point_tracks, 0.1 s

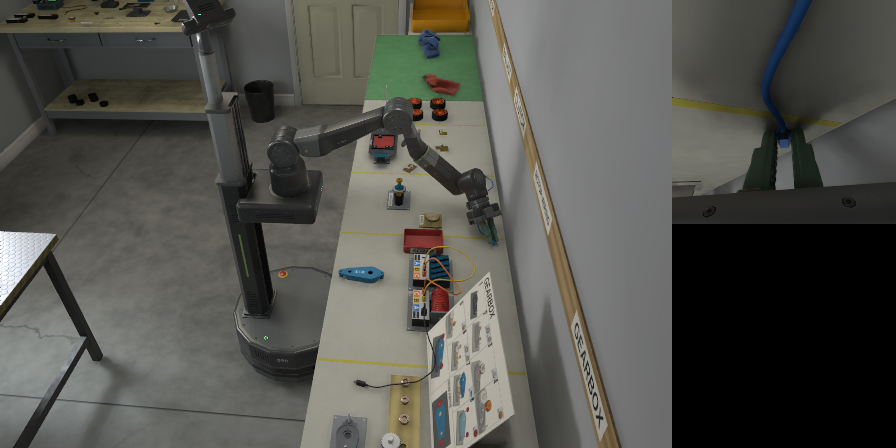R 558 55 2004, 31 95 -7, 92 -28 27, 12. Base. Camera 1350, -5 -77 -63
0: (480.6, 206.6, 2.013)
1: (487.9, 239.8, 1.999)
2: (495.5, 237.2, 2.008)
base: (0.000, 0.000, 0.000)

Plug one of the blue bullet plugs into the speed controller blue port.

0: (481.0, 203.4, 2.001)
1: (489.6, 236.3, 1.991)
2: (494.4, 234.7, 1.996)
